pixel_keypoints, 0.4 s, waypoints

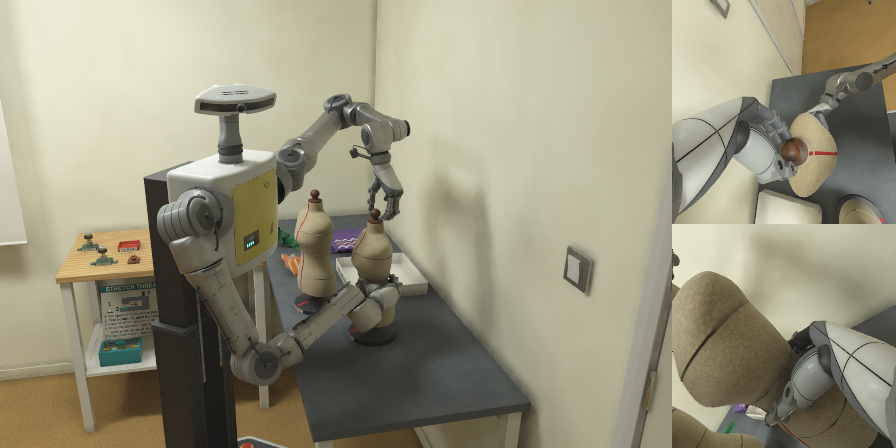R 127 178 1828, -28 -26 92, 96 -9 26, 88, tips 9 -7 134, 25 97 136, 6 98 136, -11 101 132. L 127 -37 1763, -27 80 54, -69 -55 47, 36, tips 14 -25 134, 26 -77 135, 7 -77 135, -11 -44 70. Base. Camera 985, 0 -94 -34

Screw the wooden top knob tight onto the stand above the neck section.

R553604500525586501553581499t500523503i499484500m500494499r500498500 L556426518534476490548484510t500499499i500500500m500500500r500500501 B500500500
